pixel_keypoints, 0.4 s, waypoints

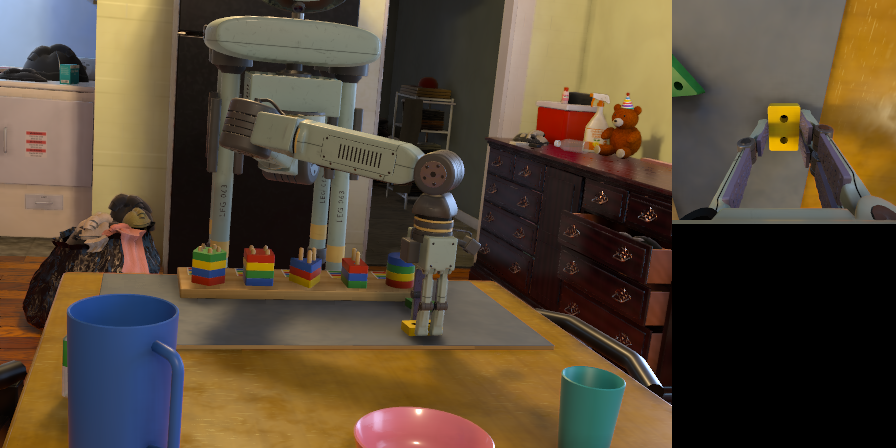R 143 157 1370, -8 98 20, 31 22 -92, 37. Base. Camera 451, 8 -98 -20

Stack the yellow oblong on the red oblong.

R577473527570571524569582529
